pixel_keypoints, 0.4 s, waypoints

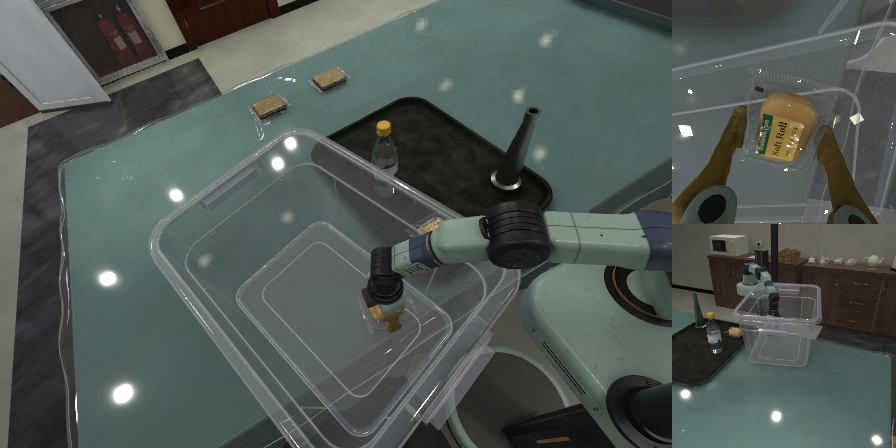R 111 187 751, 12 52 85, 34 78 -52, 81. Camera 756, -14 -57 -81

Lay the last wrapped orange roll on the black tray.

R548590481540593480556647488
